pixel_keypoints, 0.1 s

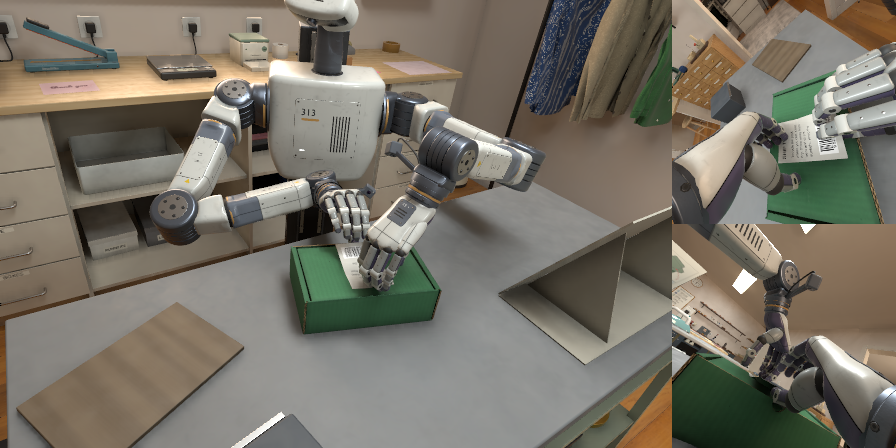R 43 27 819, 19 84 -50, 20 -53 -82, 25, tips 15 26 125, 21 65 125, 4 65 125, -13 66 121, -28 68 110. L 85 77 765, 0 80 60, 78 -37 50, 54, tips 15 -12 125, 21 -81 126, 4 -81 125, -13 -82 121, -27 -84 109. Base. Camera 562, 10 -84 -54

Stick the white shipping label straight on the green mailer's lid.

R506437511516523516522503511t499499500i500500500m500500500r500500500l500500500 L551488505563555507531586506t500501500i500495500m500496501r500500500 B500500500
